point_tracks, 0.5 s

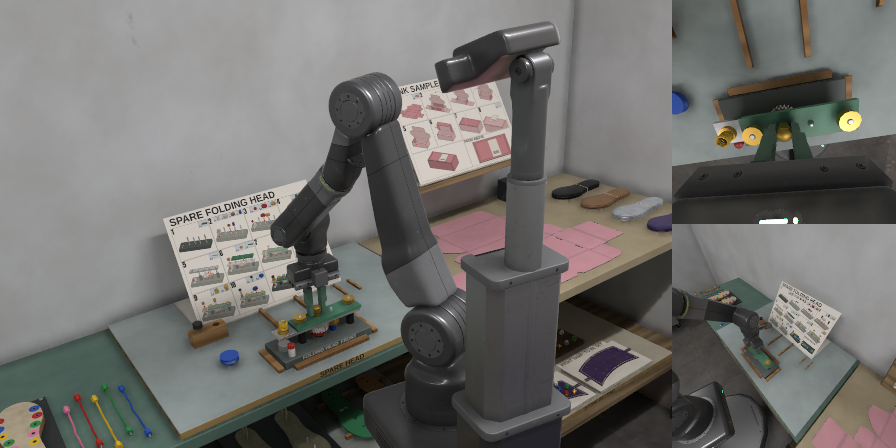R -46 196 1554, 7 92 39, 88 -24 41, 20. Base. Camera 1699, -7 -92 -39
0: (311.1, 261.1, 1.507)
1: (307.5, 309.8, 1.546)
2: (322.9, 304.8, 1.562)
base: (0.000, 0.000, 0.000)

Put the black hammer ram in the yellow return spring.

0: (310.5, 257.6, 1.505)
1: (304.1, 307.4, 1.540)
2: (325.2, 300.5, 1.563)
